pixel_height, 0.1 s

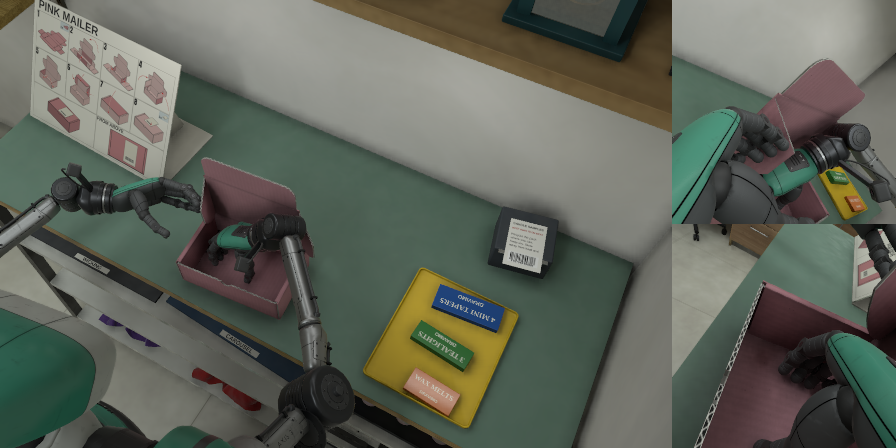R -208 1189 652, -14 98 -15, -84 -3 54, 65, tips 15 6 124, 21 86 125, 4 86 125, -12 87 121, -28 89 109. L -290 1035 679, 77 16 -61, -62 1 -78, 69, tips 15 -4 125, 21 -86 125, 4 -89 125, -12 -90 121, -27 -92 108. Base. Camera 1208, 1 84 54, 100 -1 0

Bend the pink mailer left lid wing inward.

R232271002498500500485t495512500i500500500m499504502r500500500l500500500 L179216172500500500500t500500500i500500500m500500500r500500500l500500500 B500500500
